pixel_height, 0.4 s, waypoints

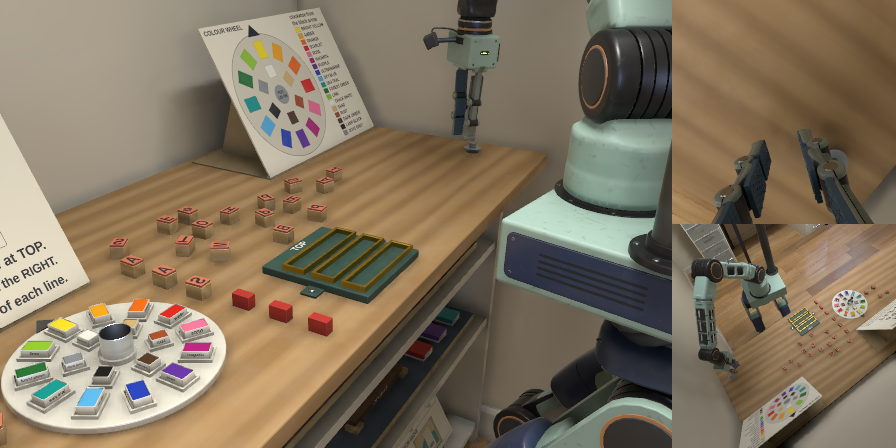R 256 363 1311, -2 100 0, -31 0 95, 31. Base. Camera 435, 0 40 92, 100 0 0

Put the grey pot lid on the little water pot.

R473129053501500498500 B500500500
